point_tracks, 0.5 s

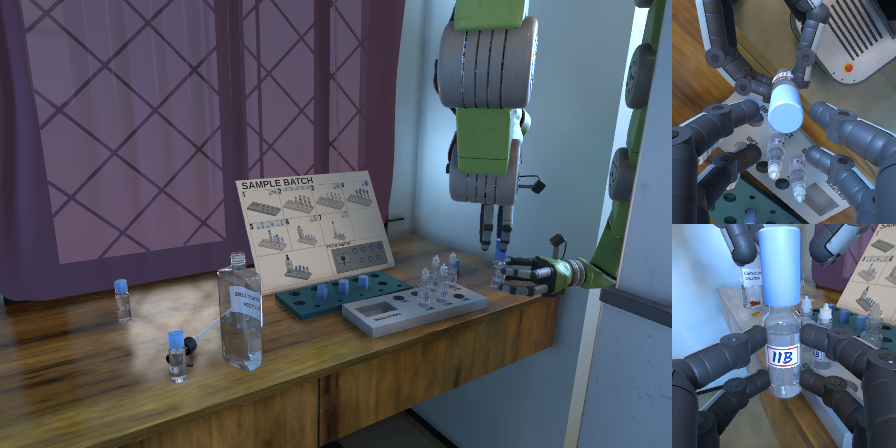R 362 114 994, -99 2 -14, -15 -25 96, 20, tips 18 -18 146, 18 18 146, -18 18 146, -18 -17 146. L 338 37 978, -1 97 25, -23 24 -94, 34, tips 18 25 147, 18 -25 147, -18 -25 147, -18 25 147. Base. Camera 1206, 1 -97 -25
0: (551.4, 273.0, 1.012)
1: (505.4, 278.5, 0.975)
2: (496.4, 271.9, 1.013)
3: (0.018, -0.018, 0.146)
4: (0.018, 0.018, 0.146)
5: (-0.018, 0.018, 0.146)
6: (-0.018, -0.017, 0.146)
10: (497.7, 185.1, 0.948)
11: (493.5, 243.9, 0.953)
12: (491.2, 237.0, 1.003)
13: (0.018, 0.025, 0.147)
14: (0.018, -0.025, 0.147)
15: (-0.018, -0.025, 0.147)
16: (-0.018, 0.025, 0.147)
base: (0.000, 0.000, 0.000)

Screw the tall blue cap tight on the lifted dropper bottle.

0: (551.4, 272.9, 1.012)
1: (503.4, 277.0, 0.983)
2: (498.2, 273.3, 1.005)
3: (0.018, 0.014, 0.127)
4: (0.018, -0.028, 0.114)
5: (-0.018, -0.027, 0.115)
6: (-0.018, 0.029, 0.115)
10: (497.6, 185.6, 0.948)
11: (492.3, 242.4, 0.966)
12: (491.7, 239.2, 0.989)
13: (0.018, 0.011, 0.144)
14: (0.018, -0.006, 0.142)
15: (-0.018, -0.006, 0.142)
16: (-0.018, 0.006, 0.142)
